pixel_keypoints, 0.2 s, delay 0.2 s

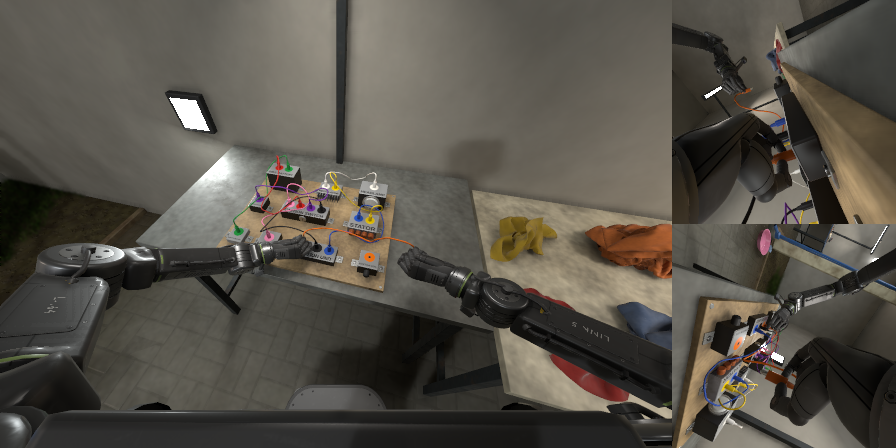R 185 71 558, -11 -50 86, -99 5 -10, 1, tips 15 29 90, 15 47 91, 5 37 52, -9 36 47, -18 35 43. L -95 52 712, 46 -44 77, -89 -21 41, 0, tips 10 -32 89, 15 -48 91, 6 -38 53, -8 -36 47, -19 -36 42. Base. Head 0 50. Camera 622, 0 -64 -77

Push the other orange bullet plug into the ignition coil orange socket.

R594594503574540502570541503t502515492i503486492m500500500r500499500l500500500 L446546473465518491473522489t500502500i500499500m500500501r500500500l500500500 B500500500 E499500
